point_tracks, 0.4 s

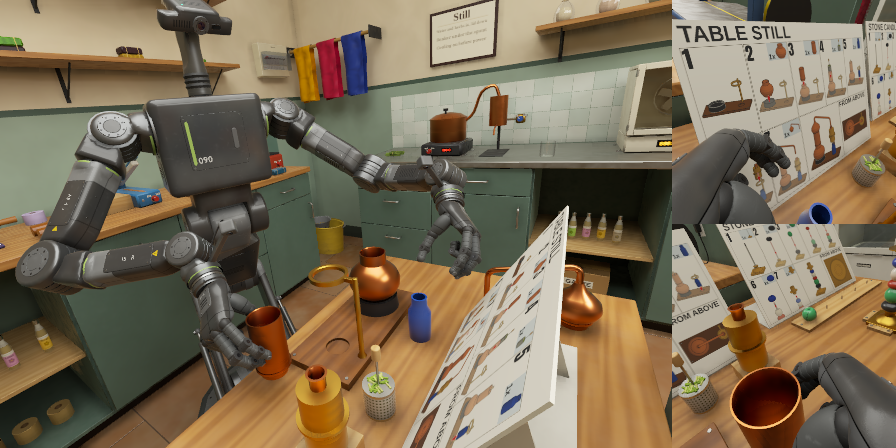R -118 199 539, 77 61 17, -6 33 -94, 51, tips 15 11 124, 24 77 125, 6 77 125, -9 40 59, -21 40 53. L 201 76 630, -51 85 -11, -55 -23 80, 68, tips 15 -5 124, 24 -88 125, 6 -88 125, -10 -41 66, -21 -39 60. Base. Camera 446, -11 -94 -33
0: (204.3, 300.9, 0.519)
1: (270.0, 328.2, 0.572)
2: (258.8, 357.1, 0.505)
3: (0.015, 0.011, 0.124)
4: (0.024, 0.077, 0.125)
5: (0.006, 0.077, 0.125)
6: (-0.009, 0.040, 0.059)
7: (-0.021, 0.040, 0.053)
10: (466.5, 209.7, 0.643)
11: (420.7, 254.9, 0.665)
12: (457.2, 269.5, 0.594)
13: (0.015, -0.005, 0.124)
14: (0.024, -0.088, 0.125)
15: (0.006, -0.088, 0.125)
16: (-0.010, -0.041, 0.066)
17: (-0.021, -0.039, 0.060)
base: (0.000, 0.000, 0.000)

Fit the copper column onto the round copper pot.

0: (215.1, 244.1, 0.578)
1: (272.3, 274.2, 0.631)
2: (266.9, 289.1, 0.577)
3: (0.017, 0.033, 0.121)
4: (0.023, 0.066, 0.124)
5: (0.005, 0.067, 0.122)
6: (-0.010, 0.042, 0.056)
7: (-0.021, 0.041, 0.051)
10: (466.2, 209.5, 0.643)
11: (420.6, 254.8, 0.665)
12: (456.9, 269.3, 0.595)
15: (0.006, -0.089, 0.125)
16: (-0.010, -0.041, 0.065)
17: (-0.022, -0.039, 0.060)
